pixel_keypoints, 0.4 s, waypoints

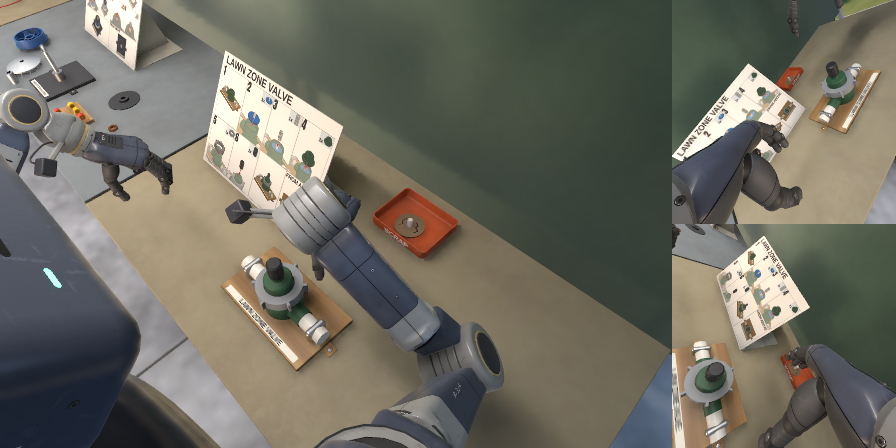R -18 28 724, 4 62 79, 13 -78 61, 96, tips 15 -16 121, 21 110 122, 4 110 123, -13 111 120, -28 108 99. L -373 -65 857, 4 62 78, -96 25 -15, 60, tips 15 -9 124, 23 -84 125, 7 -84 126, -10 -40 66, -21 -39 60. Base. Camera 831, -4 -62 -78

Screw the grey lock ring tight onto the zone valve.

done
